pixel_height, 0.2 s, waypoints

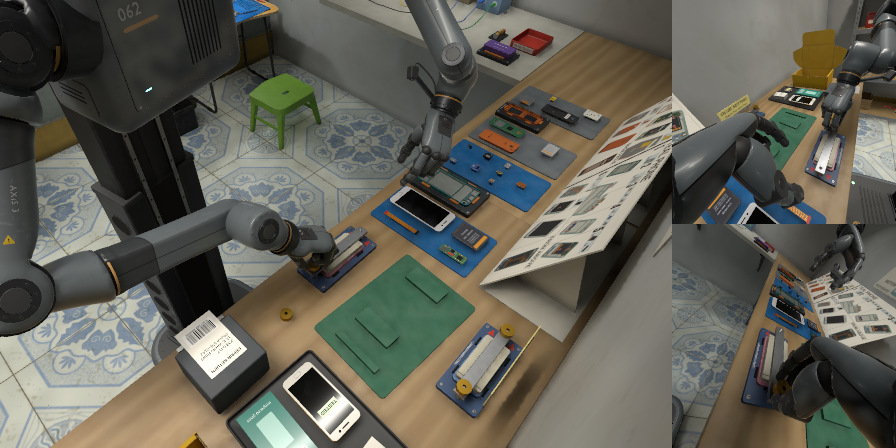R -35 759 567, 3 100 2, 88 -4 47, 18, tips 17 29 123, 25 63 124, 6 65 125, -14 43 56. L 162 633 720, -47 88 -4, -9 0 100, 38, tips 17 -9 124, 27 -83 125, 6 -44 75, -13 -40 67. Base. Camera 819, 1 75 66, 100 -2 0

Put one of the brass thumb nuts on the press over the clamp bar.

R312261058500500500485t502518494i499491497m500490496r500500500 L405168186t500500500i500500500m500500500r500500500 B500500500
